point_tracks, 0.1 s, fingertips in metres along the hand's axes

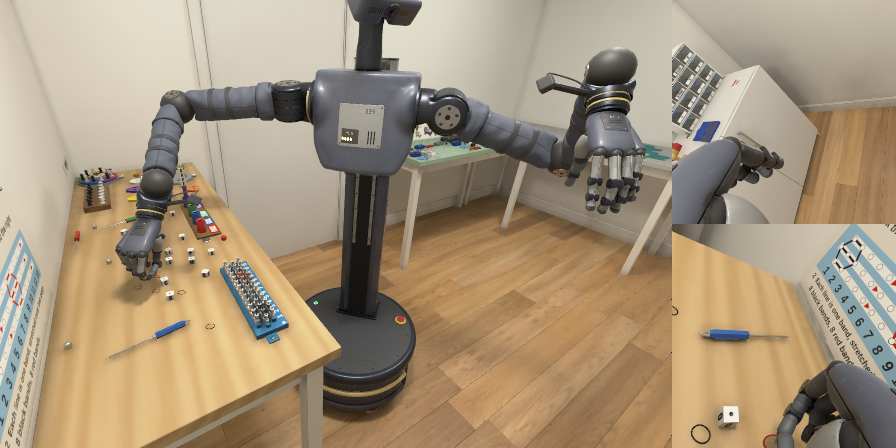R -432 125 769, -4 91 41, -9 40 -91, 0, tips 17 41 107, 19 51 108, 6 44 68, -10 41 60, -21 41 54. L 442 -58 587, -3 88 47, 25 -44 86, 96, tips 15 12 123, 21 -106 124, 4 -106 125, -13 -107 122, -28 -104 102. Base. Camera 530, 3 -88 -47
0: (140.7, 230.0, 0.720)
1: (153.7, 273.7, 0.778)
2: (148.6, 278.4, 0.760)
3 thumb: (0.017, 0.041, 0.107)
4 index: (0.019, 0.051, 0.108)
5 middle: (0.006, 0.044, 0.068)
6 ring: (-0.010, 0.041, 0.060)
7 little: (-0.021, 0.041, 0.054)
10: (608.9, 122.0, 0.532)
11: (569.3, 180.0, 0.637)
12: (594.9, 203.3, 0.538)
13 thumb: (0.015, 0.012, 0.123)
14 index: (0.021, -0.106, 0.124)
15 middle: (0.004, -0.106, 0.125)
16 ring: (-0.013, -0.107, 0.122)
17 little: (-0.028, -0.104, 0.102)
base: (0.000, 0.000, 0.000)

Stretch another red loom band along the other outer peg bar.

0: (147.6, 226.5, 0.716)
1: (160.3, 270.7, 0.775)
2: (155.1, 275.4, 0.756)
3 thumb: (0.018, 0.045, 0.105)
4 index: (0.020, 0.047, 0.106)
5 middle: (0.006, 0.044, 0.067)
10: (609.1, 122.0, 0.531)
11: (569.4, 180.0, 0.637)
12: (595.1, 203.4, 0.537)
